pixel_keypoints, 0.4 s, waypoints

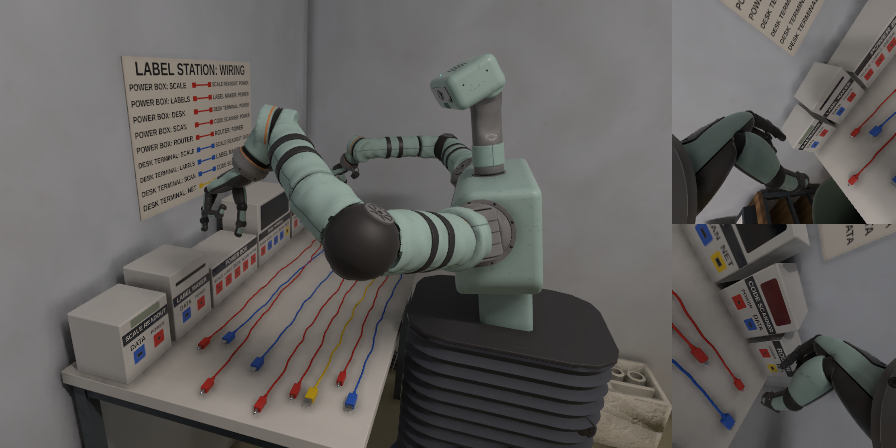R 3 -127 1571, 10 71 69, -95 -14 28, 25, tips 13 13 105, 13 65 105, 5 37 62. L -203 7 772, -10 99 13, 95 14 -28, 36, tips 13 -7 105, 13 -74 106, 5 -37 62. Base. Camera 574, 4 -94 -34

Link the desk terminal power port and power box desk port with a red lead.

R494413531502452531493451528t500510499i500491499m500500500 L386456581387553571370548564t500488500i500514500m500500500 B500500500
